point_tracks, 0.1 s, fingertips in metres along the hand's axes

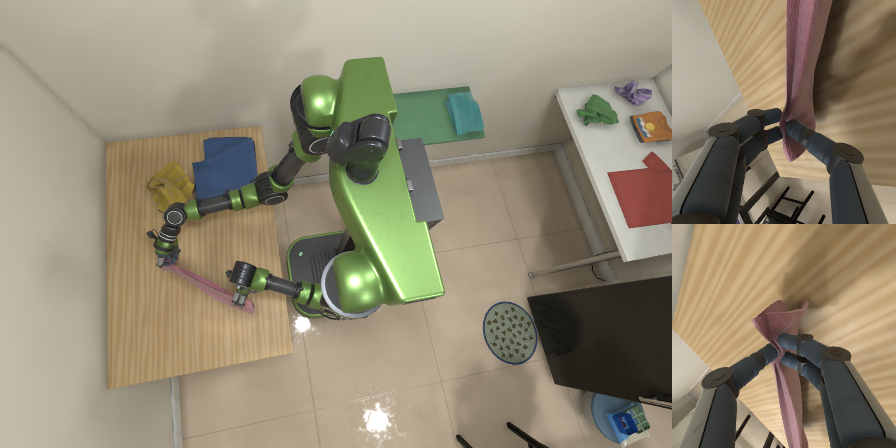R -645 142 1371, -25 58 78, 40 -67 63, 0, tips 0 -14 144, 12 3 145, -12 3 144. L -362 295 1352, -35 73 58, 32 -49 81, 1, tips 0 10 143, 12 -10 146, -12 -6 147. Base. Camera 1524, 9 -29 -95
0: (165.0, 243.3, 1.278)
1: (166.9, 261.6, 1.365)
2: (170.5, 257.8, 1.377)
3 thumb: (0.000, -0.014, 0.144)
4 index: (0.012, 0.003, 0.145)
5 middle: (-0.012, 0.003, 0.144)
10: (246.8, 280.2, 1.282)
11: (241.9, 298.4, 1.360)
12: (238.9, 302.1, 1.343)
13 thumb: (0.000, 0.010, 0.143)
14 index: (0.012, -0.010, 0.146)
15 middle: (-0.012, -0.006, 0.147)
base: (0.000, 0.000, 0.000)

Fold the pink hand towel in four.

0: (171.9, 235.7, 1.298)
1: (172.0, 255.6, 1.380)
2: (175.5, 252.1, 1.393)
3 thumb: (0.000, 0.015, 0.128)
4 index: (0.012, -0.018, 0.133)
5 middle: (-0.012, -0.018, 0.133)
10: (252.1, 272.9, 1.302)
11: (246.1, 292.2, 1.376)
12: (243.5, 295.4, 1.360)
13 thumb: (0.000, -0.016, 0.128)
14 index: (0.012, 0.013, 0.134)
15 middle: (-0.012, 0.018, 0.133)
